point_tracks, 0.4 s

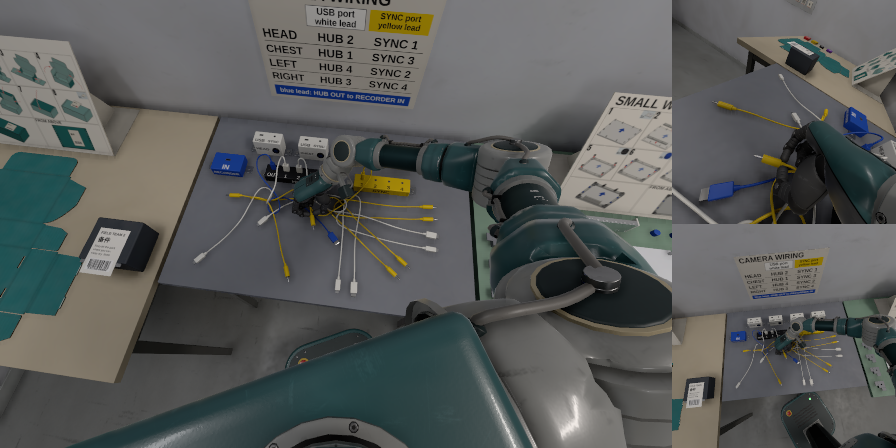R -68 -24 798, 1 62 78, -100 5 -3, 0, tips 18 34 107, 20 54 109, 7 45 63, -10 42 56, -22 42 51. Base. Head -18 65. Camera 741, 0 -41 -91
0: (306.1, 181.8, 0.704)
1: (313.6, 214.0, 0.798)
2: (306.1, 214.4, 0.797)
3: (0.018, 0.034, 0.107)
4: (0.020, 0.054, 0.109)
5: (0.007, 0.045, 0.063)
6: (-0.010, 0.042, 0.056)
7: (-0.022, 0.042, 0.051)
base: (0.000, 0.000, 0.000)
head: (-0.316, 1.142)

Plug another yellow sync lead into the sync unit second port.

0: (296.6, 191.5, 0.713)
1: (304.9, 223.7, 0.804)
2: (297.5, 224.1, 0.803)
3: (0.018, 0.043, 0.103)
4: (0.021, 0.045, 0.104)
6: (-0.011, 0.042, 0.056)
7: (-0.021, 0.041, 0.052)
